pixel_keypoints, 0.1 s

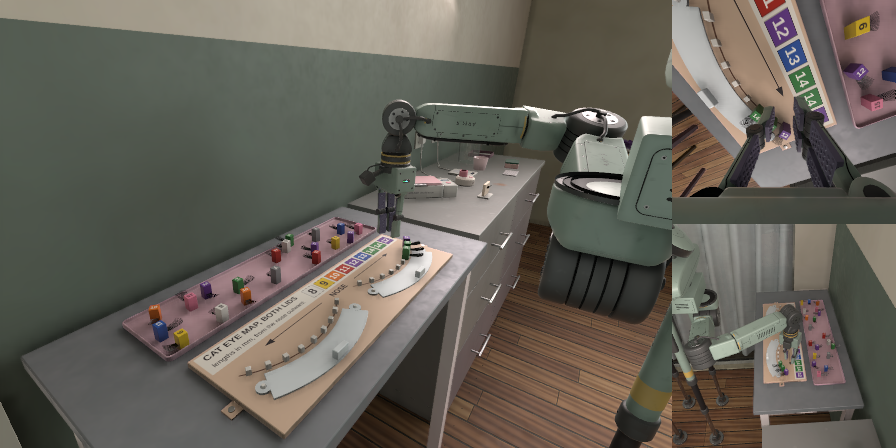R 127 7 838, -1 93 38, -46 -34 82, 24. Base. Camera 391, 1 -92 -38

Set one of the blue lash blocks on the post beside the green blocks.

R548425520547504518543494523 B500500500
